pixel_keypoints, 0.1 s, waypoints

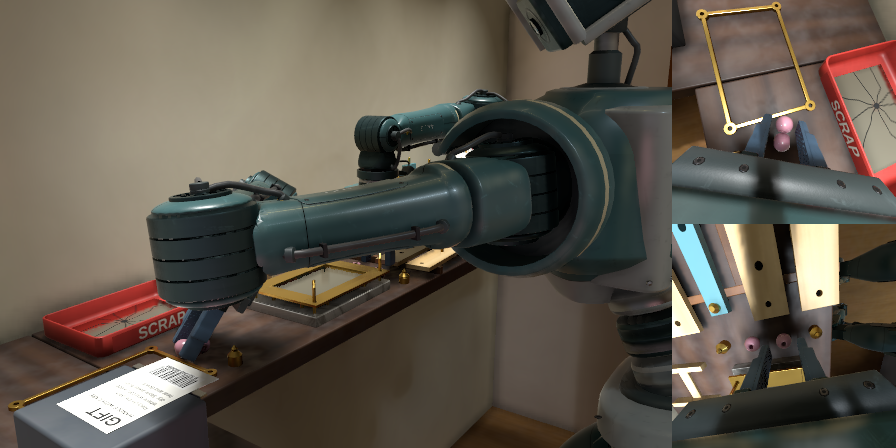R 72 55 1069, 2 97 23, 84 11 -53, 36. L -189 151 786, -49 87 -2, -41 -21 89, 34. Base. Camera 1191, -2 -97 -23

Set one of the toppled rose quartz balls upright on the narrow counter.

R540443500 L398553500348667492355684509 B500500500
